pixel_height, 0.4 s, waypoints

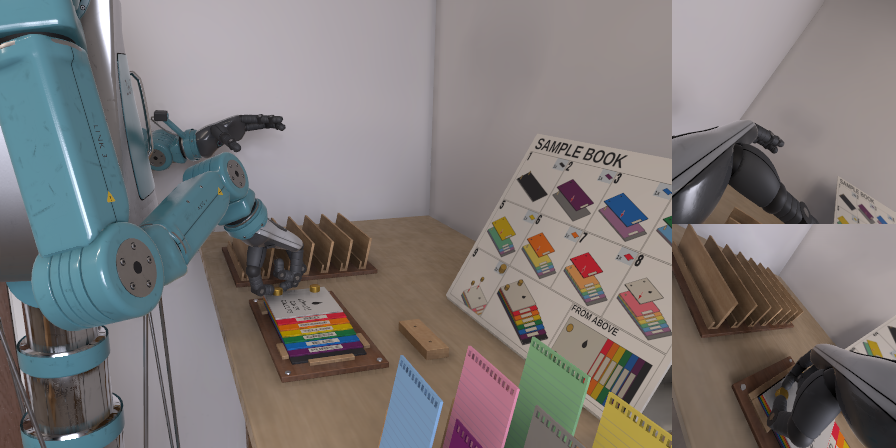R -91 356 922, 0 100 0, 78 0 63, 4, tips 18 33 106, 18 60 108, 6 45 63. L -155 143 1241, 75 6 -66, -63 34 -70, 96, tips 15 12 123, 21 -106 124, 4 -106 125. Base. Camera 384, 0 25 97, 100 1 0

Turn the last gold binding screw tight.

R278293030499401499506t500495500i500504500m500500500 L257133241 B500500500
